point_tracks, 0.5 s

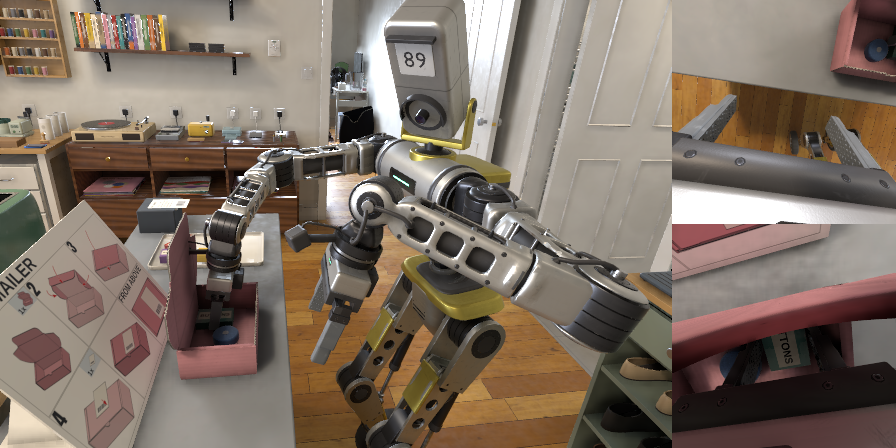R -257 194 912, -21 91 37, -15 -40 90, 56. L -25 150 620, -38 86 34, -8 -40 91, 110. Base. Camera 574, 4 -92 -40
0: (221.6, 264.9, 0.868)
1: (213.2, 324.5, 0.877)
2: (217.0, 303.4, 0.946)
10: (349.5, 257.1, 0.579)
11: (315.9, 300.5, 0.680)
12: (319.9, 356.0, 0.561)
base: (0.000, 0.000, 0.000)

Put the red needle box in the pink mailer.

0: (220.1, 240.0, 0.850)
1: (211.6, 301.1, 0.859)
2: (215.4, 281.3, 0.928)
10: (349.5, 257.1, 0.579)
11: (315.9, 300.5, 0.680)
12: (319.9, 356.1, 0.561)
